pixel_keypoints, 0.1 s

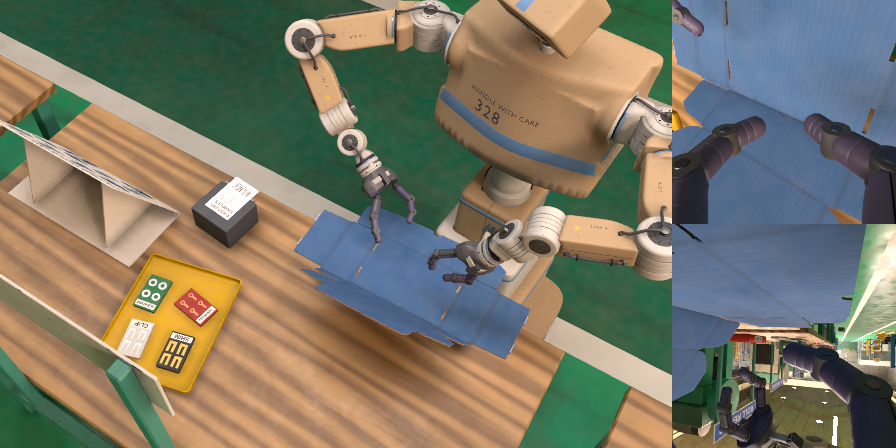R 173 -6 1758, 57 82 -1, 76 -52 38, 80, tips 0 -90 136, 0 7 142. L 233 106 1605, -53 30 79, 76 58 29, 26, tips 0 22 146, 0 -21 146. Base. Camera 2333, 0 -58 -81

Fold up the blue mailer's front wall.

R542435500555510501583480499t500513508i500506505 L640548500611580501595559500t500500500i500500500 B500500500
